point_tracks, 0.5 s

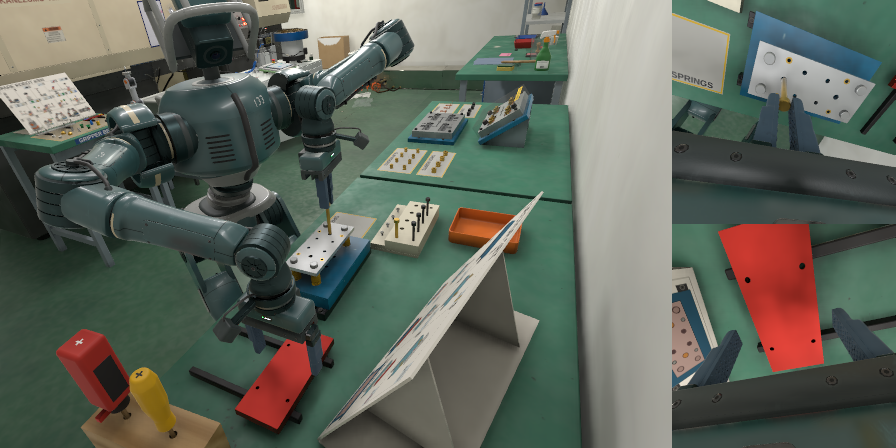R -81 214 625, 8 85 53, -89 -17 42, 100. L -21 -51 830, 9 85 51, -35 51 -79, 13. Base. Camera 565, -9 -85 -52
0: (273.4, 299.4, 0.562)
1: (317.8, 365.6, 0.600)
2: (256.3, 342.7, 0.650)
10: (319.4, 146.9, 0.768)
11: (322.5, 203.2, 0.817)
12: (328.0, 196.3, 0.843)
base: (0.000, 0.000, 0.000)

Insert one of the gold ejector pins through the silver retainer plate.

0: (273.6, 299.4, 0.562)
1: (317.9, 365.5, 0.600)
2: (256.5, 342.6, 0.650)
10: (321.0, 163.7, 0.787)
11: (324.3, 217.3, 0.838)
12: (329.0, 211.0, 0.860)
